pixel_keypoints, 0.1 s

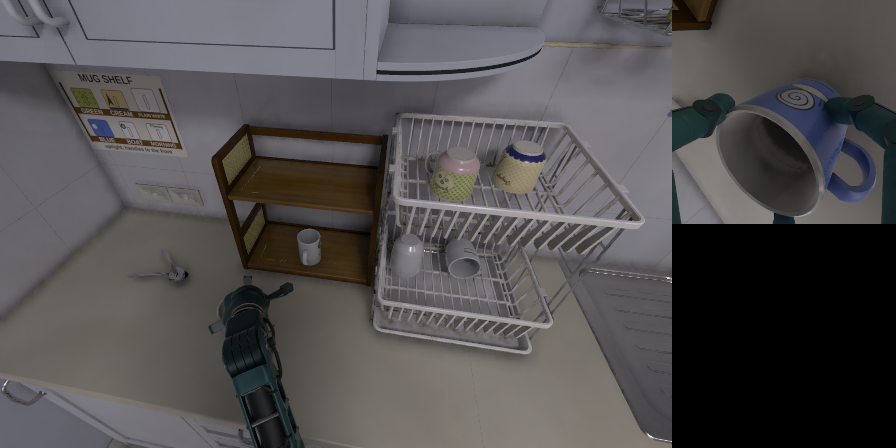R -217 209 716, -33 31 89, 0 95 -33, 83, tips 0 -51 151, 38 22 152, -48 28 153. Base. Head -1 41. Camera 725, 0 -75 -66

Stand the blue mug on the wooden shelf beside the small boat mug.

R411625496408601493405660500t500528495i464482485m542476487 B500500500
